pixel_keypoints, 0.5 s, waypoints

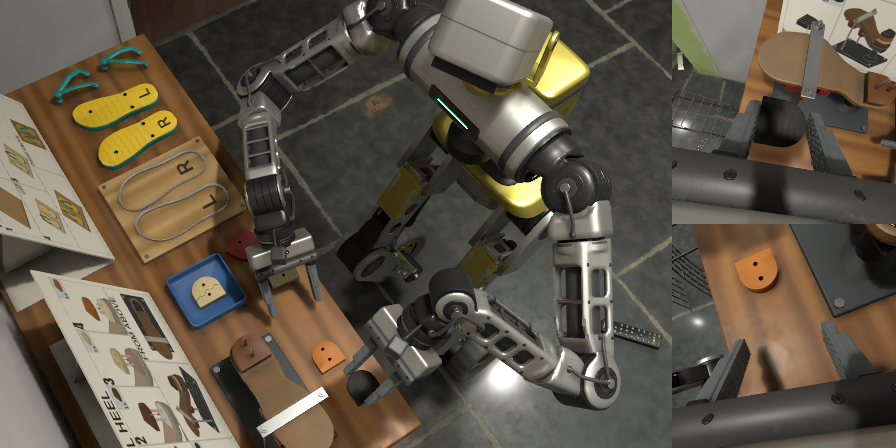R -74 137 1480, 22 89 40, -92 33 -23, 73. L 41 241 1269, -59 67 45, -56 -74 38, 47. Camera 1405, 5 -48 -88

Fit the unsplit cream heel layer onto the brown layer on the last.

R425479518467550521421580520 L575662500516712499536757501
